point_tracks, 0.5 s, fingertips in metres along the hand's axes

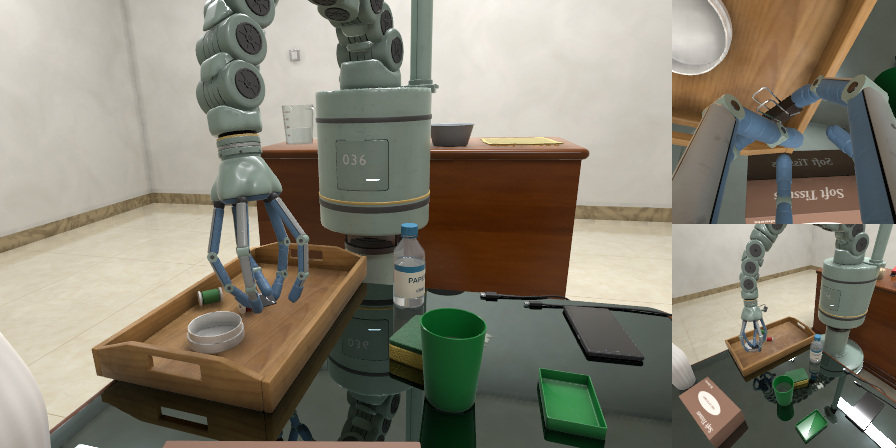R -104 102 612, 14 99 7, 58 -2 -81, 59, tips 0 17 178, 19 -6 193, 27 37 192, -27 37 192, -18 -6 192. Camera 365, -3 -96 -27
0: (248.6, 211.1, 0.603)
1: (249.9, 291.8, 0.644)
2: (275.0, 298.1, 0.580)
3 thumb: (0.000, 0.017, 0.178)
4 index: (0.019, -0.006, 0.193)
5 middle: (0.027, 0.037, 0.192)
6 ring: (-0.027, 0.037, 0.192)
7 little: (-0.018, -0.006, 0.192)

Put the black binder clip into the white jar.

0: (210.8, 229.1, 0.636)
1: (206.7, 297.8, 0.692)
2: (225.3, 314.4, 0.628)
3 thumb: (0.000, 0.016, 0.179)
4 index: (0.004, -0.001, 0.188)
7 little: (-0.004, -0.001, 0.187)
